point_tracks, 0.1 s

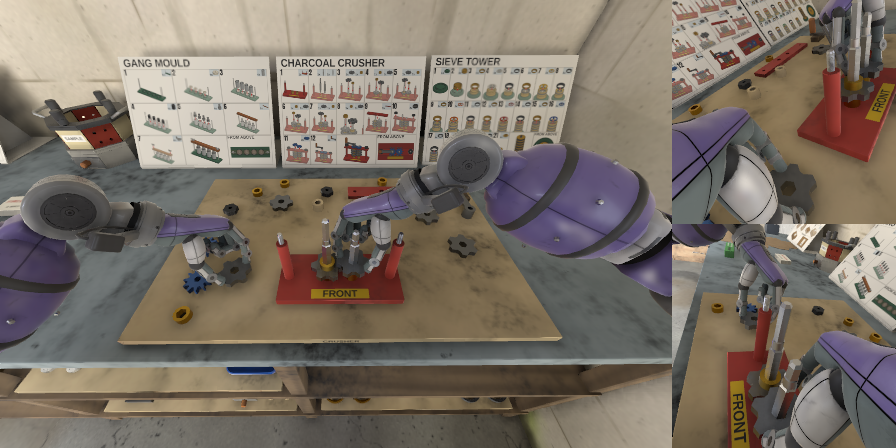R 31 58 408, -18 88 44, -86 -36 37, 24, tips 15 20 124, 15 74 125, 6 45 63, -10 43 56. L -186 79 432, 27 81 52, -60 57 -57, 24, tips 15 -19 124, 15 -73 125, 7 -43 66, -10 -40 59. Base. Head 0 45. Camera 407, 0 -71 -71
0: (370.1, 191.3, 0.355)
1: (364.7, 262.6, 0.400)
2: (341.8, 252.0, 0.416)
3: (0.015, 0.020, 0.124)
4: (0.015, 0.074, 0.125)
5: (0.006, 0.045, 0.063)
6: (-0.010, 0.043, 0.056)
10: (193.6, 211.5, 0.370)
11: (221.8, 275.2, 0.420)
12: (242.1, 259.0, 0.444)
13: (0.015, -0.019, 0.124)
14: (0.015, -0.073, 0.125)
15: (0.007, -0.043, 0.066)
16: (-0.010, -0.040, 0.059)
base: (0.000, 0.000, 0.000)
head: (-0.001, 0.786)

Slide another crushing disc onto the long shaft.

0: (370.3, 191.3, 0.355)
1: (360.8, 260.8, 0.402)
2: (345.6, 253.8, 0.413)
3: (0.016, 0.032, 0.122)
4: (0.016, 0.062, 0.123)
5: (0.007, 0.044, 0.064)
10: (188.9, 204.8, 0.360)
11: (222.2, 267.9, 0.414)
12: (236.0, 257.2, 0.430)
13: (0.015, -0.032, 0.122)
14: (0.016, -0.062, 0.123)
15: (0.007, -0.043, 0.064)
16: (-0.010, -0.041, 0.056)
